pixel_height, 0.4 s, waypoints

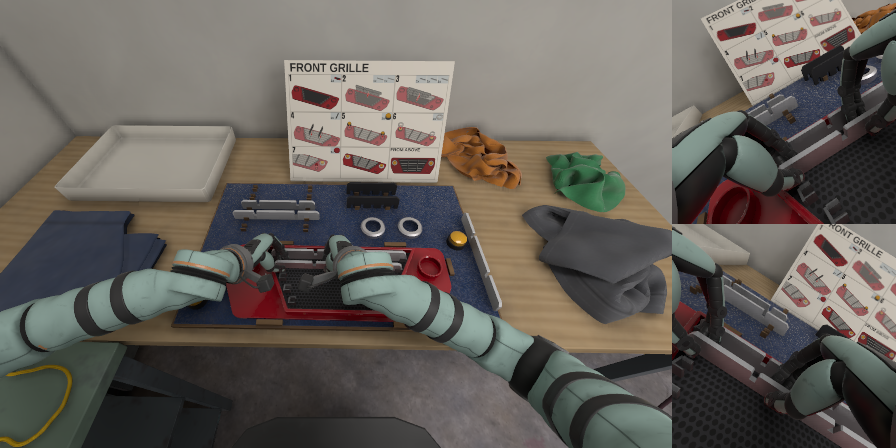R -17 496 293, -30 95 11, 4 -10 99, 8, tips 12 28 104, 18 49 106, 3 48 105. L -112 496 296, 37 92 9, -4 11 -99, 8, tips 13 -27 104, 18 -48 107, 4 -47 103. Base. Head 0 41. Camera 540, 0 78 63, 100 0 0

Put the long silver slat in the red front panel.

R327262045500500500504t500500500i500502500m500506501 L282260046500500500510t500501500i499495498m499487502 B500500500
